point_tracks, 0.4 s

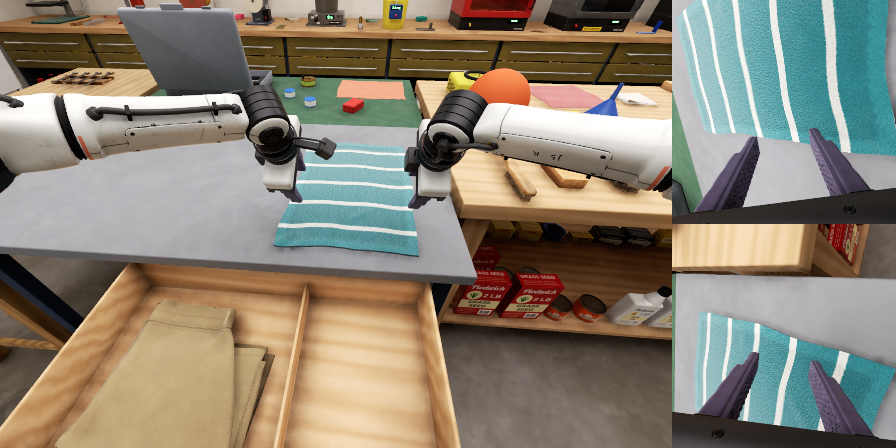R 172 -78 628, 5 21 98, -8 97 -21, 64. L -85 -93 646, 6 21 98, -8 98 -21, 64. Base. Head 6 43. Camera 1323, 0 -73 -68
0: (428.4, 164.6, 0.511)
1: (414.2, 169.3, 0.637)
2: (413.5, 205.8, 0.619)
10: (284.9, 158.5, 0.529)
11: (295.0, 199.5, 0.638)
12: (299.0, 164.1, 0.655)
base: (0.000, 0.000, 0.000)
head: (0.098, 0.750)

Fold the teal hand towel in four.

0: (417.7, 154.5, 0.584)
1: (407.4, 154.8, 0.708)
2: (405.8, 188.2, 0.699)
10: (293.1, 149.1, 0.601)
11: (301.4, 182.8, 0.716)
12: (304.2, 150.2, 0.725)
head: (0.100, 0.750)
